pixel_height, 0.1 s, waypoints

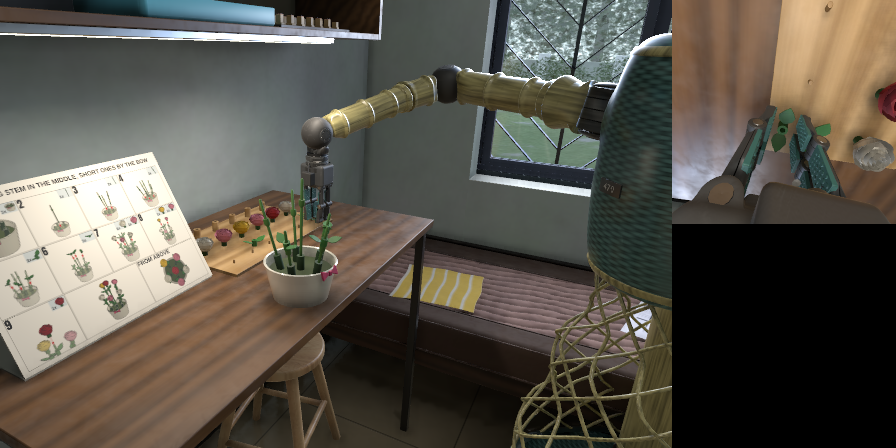R -45 457 1342, 1 100 0, -81 1 59, 30. Camera 493, 1 34 94, 100 -2 0

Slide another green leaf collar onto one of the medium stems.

R316213036500500500470
